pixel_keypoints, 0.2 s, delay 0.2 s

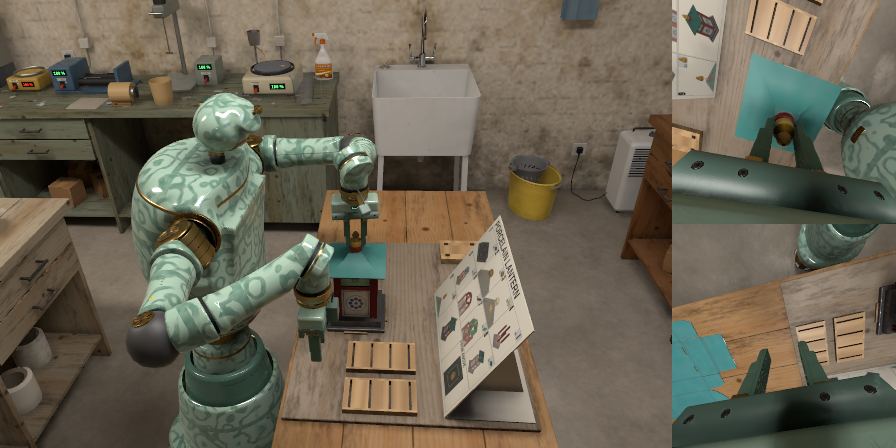R -36 239 1085, 5 85 53, 9 -53 84, 39. L 49 39 1376, 4 85 53, -100 4 2, 27. Base. Camera 1839, -4 -85 -53

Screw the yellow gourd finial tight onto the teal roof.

R477610500 L517459500515522501523523499
